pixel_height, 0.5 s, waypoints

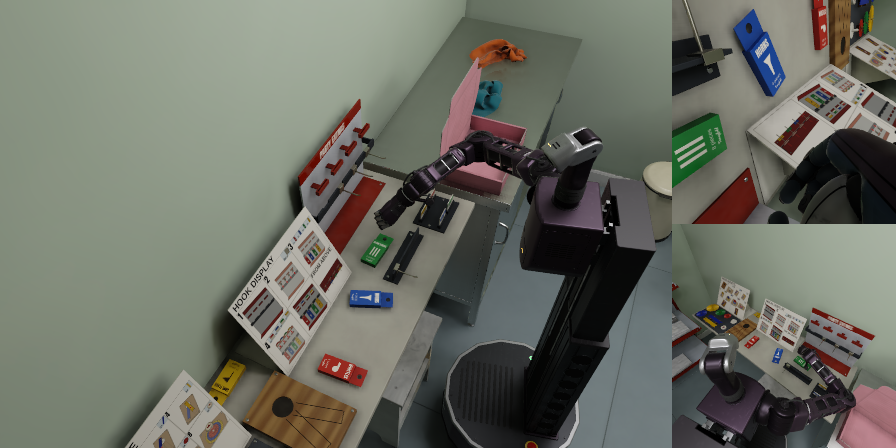R 57 1365 1216, -52 72 46, -47 22 -86, 2, tips 15 29 90, 15 50 92, 5 36 62, -8 33 56, -18 33 50. Base. Camera 1527, -5 75 66, 100 6 0

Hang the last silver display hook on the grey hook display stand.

R397254094499498501499t500500500i500500500m500501499r500500500l500500500 B500500499
